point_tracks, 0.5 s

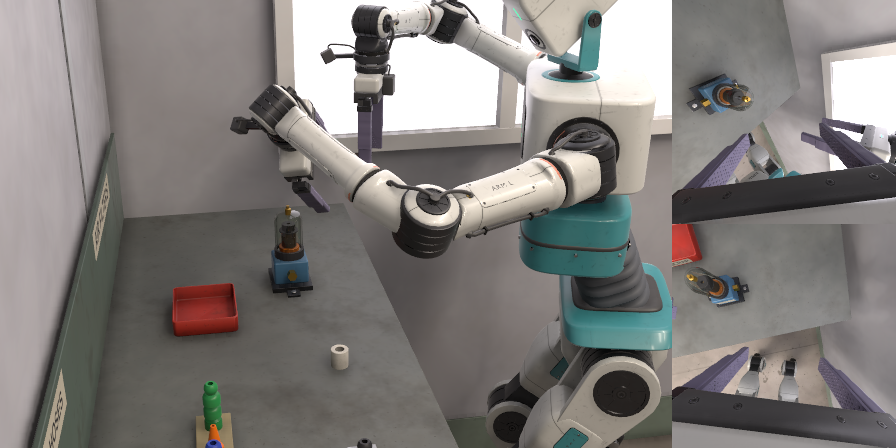R 69 -142 1727, 1 92 39, 20 -39 90, 128. L -25 -95 1568, 27 31 91, 2 -95 32, 128. Camera 748, -1 -92 -39
0: (370.2, 93.1, 1.680)
1: (363.5, 163.9, 1.660)
2: (375.5, 140.7, 1.794)
10: (300.8, 144.2, 1.459)
11: (322.2, 133.3, 1.591)
12: (320.5, 208.9, 1.544)

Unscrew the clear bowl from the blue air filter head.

0: (370.3, 92.9, 1.680)
1: (363.6, 163.7, 1.660)
2: (375.6, 140.5, 1.793)
10: (290.4, 124.2, 1.506)
11: (321.2, 153.5, 1.631)
12: (284.4, 203.2, 1.538)
